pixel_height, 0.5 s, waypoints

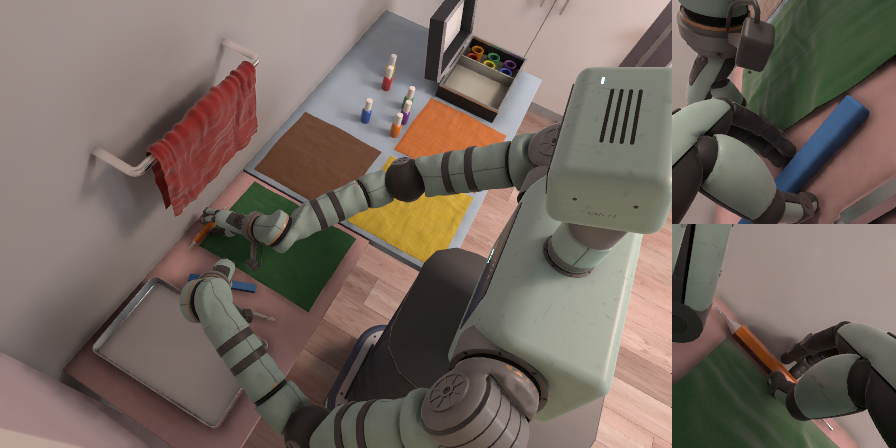R -175 966 534, -36 92 18, -81 -40 42, 18, tips 20 49 97, 18 83 105, 3 77 105. L -145 956 397, -13 99 6, -12 4 -99, 34, tips 12 -16 104, 18 -62 105, 4 -63 106. Base. Camera 969, 9 86 51, 99 -11 0

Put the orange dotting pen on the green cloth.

R218230001500500500499t500500500i500501500m500500500 L223283011500500500496t501497501i500503500m500504500 B500500500
